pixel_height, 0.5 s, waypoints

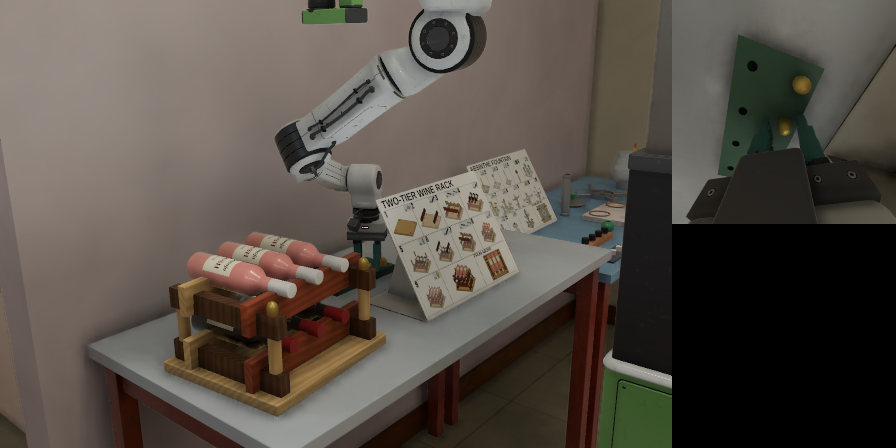R 66 583 1653, 1 100 0, 98 -1 -21, 37. Base. Camera 619, -1 27 96, 100 3 0

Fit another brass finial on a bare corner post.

R367265035500500500463 B500500500
